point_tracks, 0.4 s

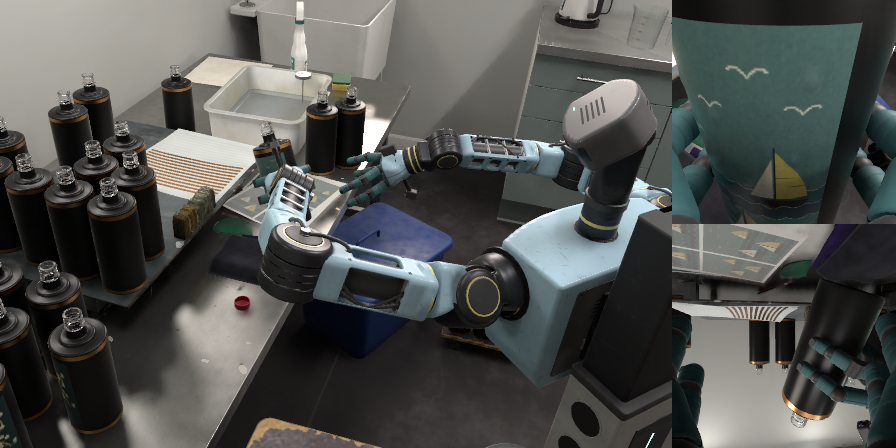R 37 -98 1436, -89 28 35, -14 56 -82, 112, tips 19 -66 131, 19 66 131, -19 66 131, -19 -66 131. L -118 -89 1402, -16 -9 98, 95 -29 13, 73, tips 19 44 131, 19 -46 131, -19 -46 131, -19 45 131. Camera 885, 5 -82 -57
0: (400.6, 163.2, 1.394)
1: (354.6, 165.7, 1.490)
2: (347.7, 195.1, 1.382)
3: (0.019, -0.066, 0.131)
4: (0.019, 0.066, 0.131)
5: (-0.019, 0.066, 0.131)
6: (-0.019, -0.066, 0.131)
10: (286.2, 184.3, 1.284)
11: (301.9, 176.9, 1.408)
12: (261.4, 188.9, 1.396)
13: (0.019, 0.044, 0.131)
14: (0.019, -0.046, 0.131)
15: (-0.019, -0.046, 0.131)
16: (-0.019, 0.045, 0.131)

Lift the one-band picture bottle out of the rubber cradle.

0: (400.7, 163.2, 1.394)
1: (354.7, 165.7, 1.490)
2: (347.8, 195.1, 1.382)
10: (289.5, 196.8, 1.323)
11: (312.0, 181.6, 1.436)
12: (277.7, 183.5, 1.440)
13: (0.019, 0.008, 0.122)
14: (0.019, 0.008, 0.114)
15: (-0.019, 0.009, 0.114)
16: (-0.019, -0.008, 0.114)
